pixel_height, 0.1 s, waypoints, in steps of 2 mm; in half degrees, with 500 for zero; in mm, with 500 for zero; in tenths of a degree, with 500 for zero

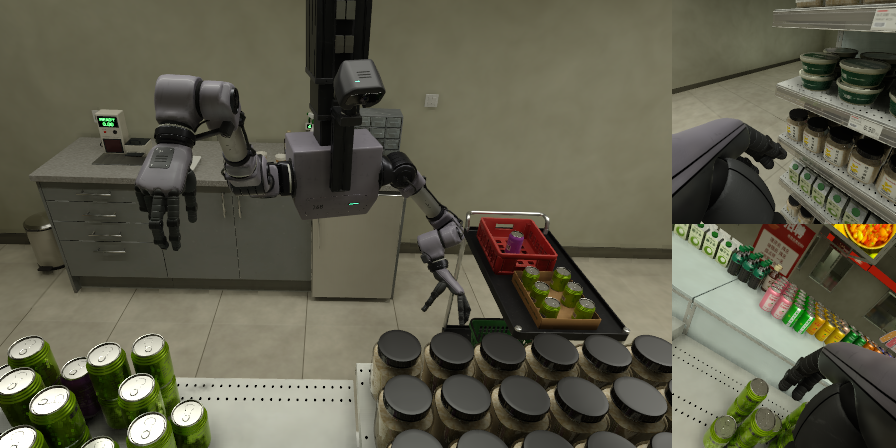R -246 407 639, 3 100 -7, -9 -7 -99, 80, tips 15 0 124, 25 95 126, 5 95 125, -11 40 66, -27 37 60. L 361 924 1008, -27 83 -49, -89 -1 46, 96, tips 15 12 123, 26 -105 124, 5 -106 125, -16 -106 122, -40 -102 103. Base. Camera 2060, 2 52 85, 100 -4 0

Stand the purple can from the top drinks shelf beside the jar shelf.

R148260803495516503501t500498500i500500500m500501500r500500500l500500500 L442314568 B500500500
